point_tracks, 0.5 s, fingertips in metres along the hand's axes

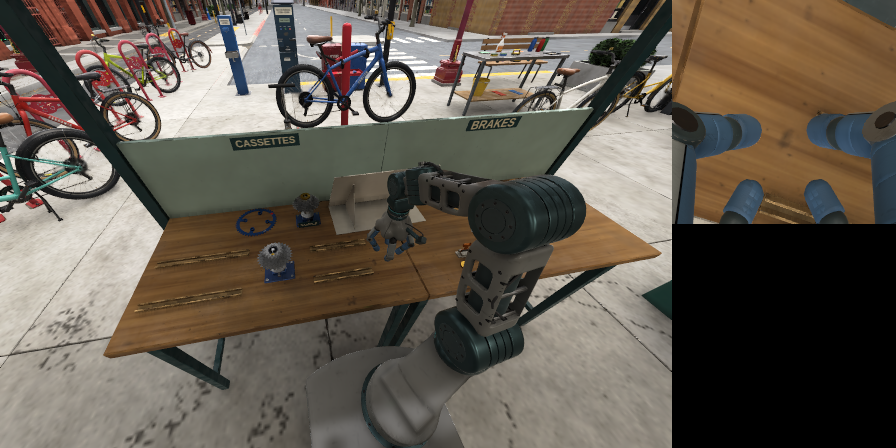R 175 84 757, -1 71 71, -98 -13 12, 50, tips 0 -35 157, 35 0 157, 0 35 157, -35 0 157. Base. Head -12 45. Camera 719, 0 -71 -71
0: (393.6, 222.6, 0.672)
1: (397.4, 249.2, 0.753)
2: (376.4, 246.3, 0.762)
3 thumb: (0.000, -0.035, 0.157)
4 index: (0.035, 0.000, 0.157)
5 middle: (0.000, 0.035, 0.157)
6 ring: (-0.035, 0.000, 0.157)
base: (0.000, 0.000, 0.000)
head: (-0.211, 0.787)

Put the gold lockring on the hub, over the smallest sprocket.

0: (436.5, 226.1, 0.690)
1: (436.0, 253.8, 0.765)
2: (415.0, 247.0, 0.786)
6 ring: (-0.036, 0.000, 0.157)
